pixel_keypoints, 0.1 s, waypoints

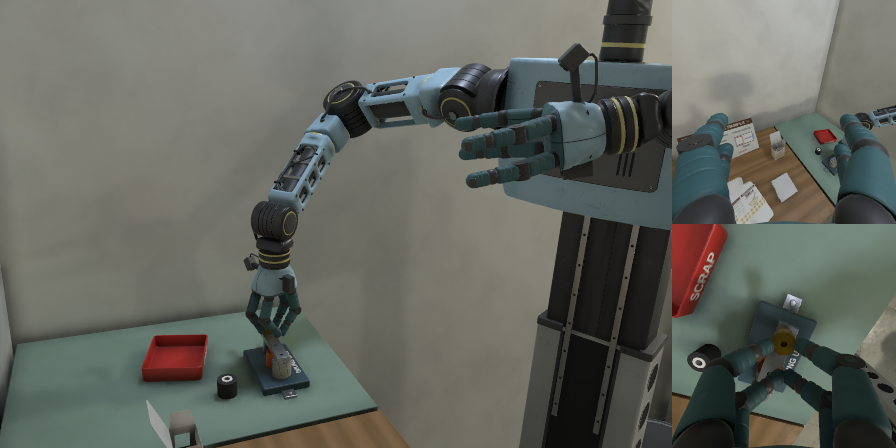R -121 204 1149, -3 96 29, 72 -18 67, 18, tips 19 -17 131, 19 17 131, -19 5 127, -19 -6 128. L 150 -83 647, -97 14 19, 14 -32 94, 112, tips 19 66 131, 19 -66 131, -19 -66 131, -19 66 131. Camera 620, 4 -95 -30

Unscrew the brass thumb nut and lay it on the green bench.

R438568499432655503442651494t500505498i500491497m500495497r500505497 L749360499631371499640406499
